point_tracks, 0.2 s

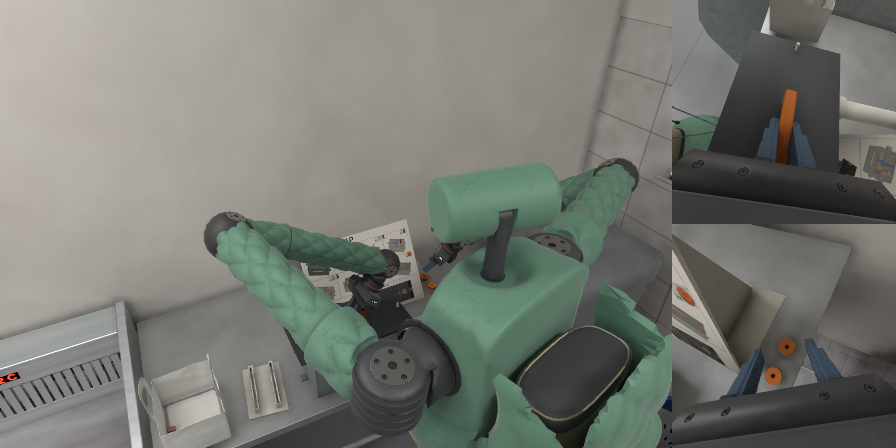R 354 151 1906, -44 54 71, 51 -50 70, 58. L 33 285 1541, -54 80 24, -39 -49 78, 16. Base. Camera 1304, -6 -82 -56
0: (447.5, 246.8, 1.821)
1: (424.4, 268.7, 1.879)
2: (432.3, 257.3, 1.933)
10: (367.6, 285.9, 1.513)
11: (343.3, 312.6, 1.555)
12: (348.1, 320.0, 1.527)
base: (0.000, 0.000, 0.000)

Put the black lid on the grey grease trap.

0: (447.6, 246.8, 1.821)
1: (424.5, 268.7, 1.879)
2: (432.3, 257.3, 1.933)
10: (367.8, 287.1, 1.515)
11: (344.4, 315.3, 1.551)
12: (347.1, 319.5, 1.536)
